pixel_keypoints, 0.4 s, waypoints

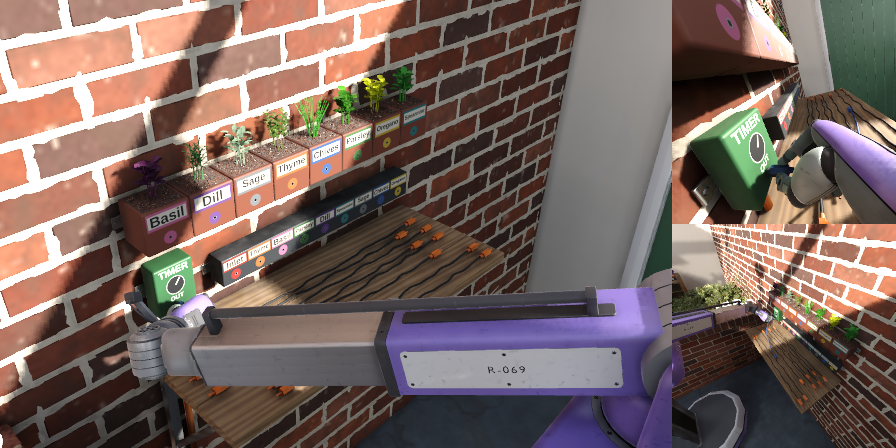R -291 160 1241, -45 8 89, 81 -38 45, 0, tips 10 41 120, 17 63 122, 7 33 70, -8 29 64, -17 31 57. Base. Camera 878, 0 -85 -53

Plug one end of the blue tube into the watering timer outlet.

R356627504337625505347619505t512538474i509455474m500500500r500500499l501500500 B500500500
